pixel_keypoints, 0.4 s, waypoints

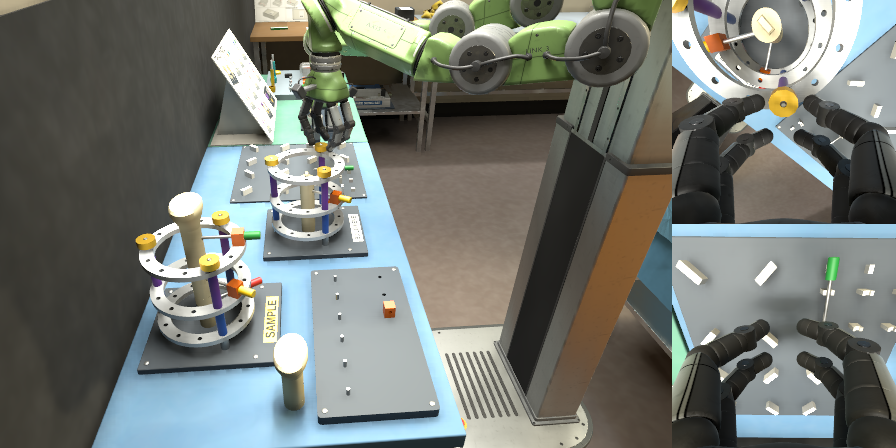R -35 -236 1265, 0 84 55, 11 54 -83, 24, tips 18 -20 147, 18 20 146, -18 21 146, -18 -20 146. L -20 -179 994, 0 84 54, -75 -36 56, 35, tips 19 25 146, 18 -26 146, -18 -18 145, -18 18 144. Base. Camera 564, 0 -84 -54

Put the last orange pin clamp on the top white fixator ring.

R485304500485364502487375497t500500500i500500500m500500500r500500500 L489292500481371498498380502t499500500i500500500m500494501r500507502 B500500500
